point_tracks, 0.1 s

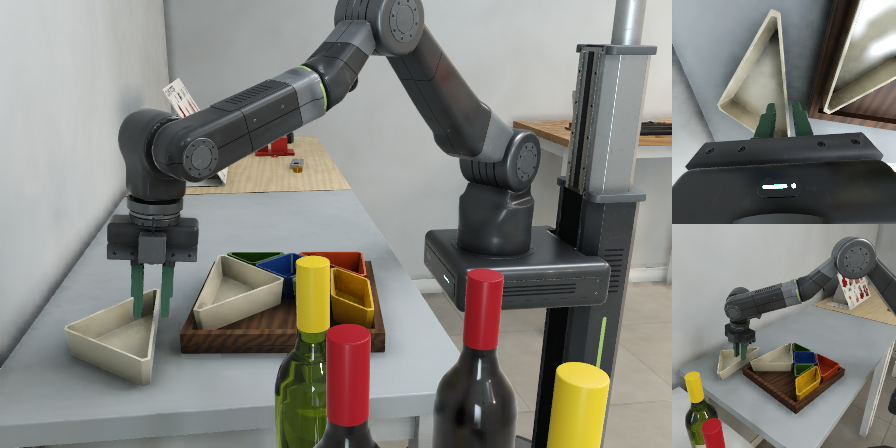R -248 111 843, -11 95 28, 97 5 23, 24. Base. Camera 416, 0 -96 -30
0: (153.7, 219.9, 0.810)
1: (133.8, 305.0, 0.838)
2: (167.5, 305.5, 0.848)
base: (0.000, 0.000, 0.000)

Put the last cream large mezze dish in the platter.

0: (155.1, 233.0, 0.815)
1: (135.3, 317.2, 0.843)
2: (168.8, 317.5, 0.853)
